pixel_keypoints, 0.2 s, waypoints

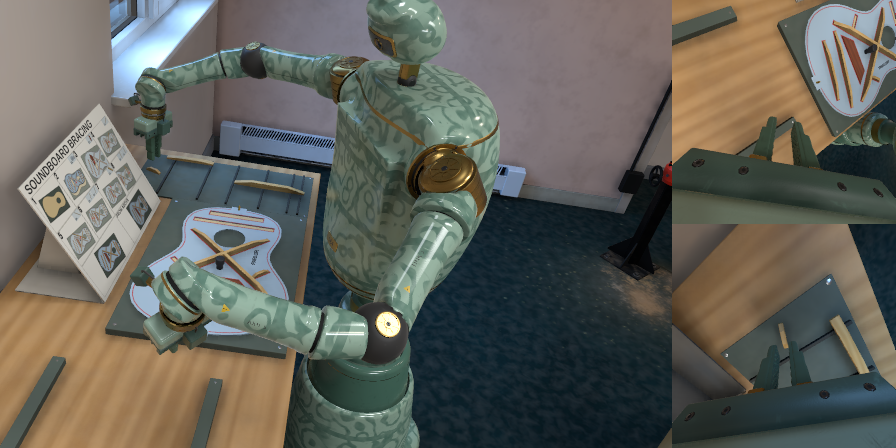R -519 -199 1763, -15 82 55, 41 -45 79, 15. L -262 196 1043, -24 50 83, 73 -47 49, 22. Base. Camera 940, 15 -82 -55

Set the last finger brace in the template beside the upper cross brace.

R318343504313405502323396506 L347631500 B500500500
